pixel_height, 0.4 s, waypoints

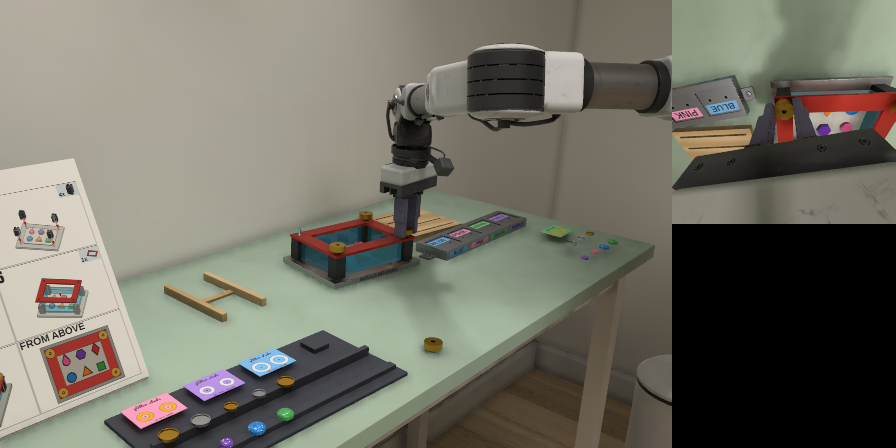R 138 427 1265, 0 100 0, -65 0 -76, 24. Base. Camera 499, 1 32 95, 100 -3 0

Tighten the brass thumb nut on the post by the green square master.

R405227072500522500490 B500500500
